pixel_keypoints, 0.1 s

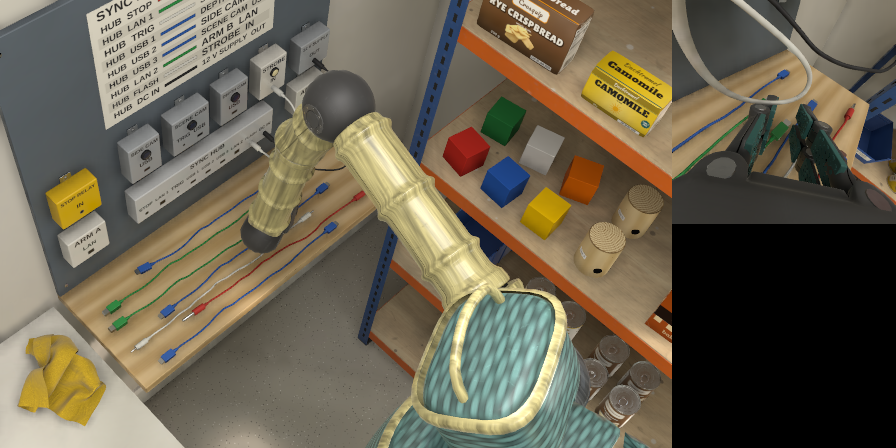R -110 -64 2013, 18 -35 92, 95 29 -8, 27. Base. Camera 1696, 11 -56 -82

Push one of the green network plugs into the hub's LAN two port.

R432484503442453503460464501 B500500500
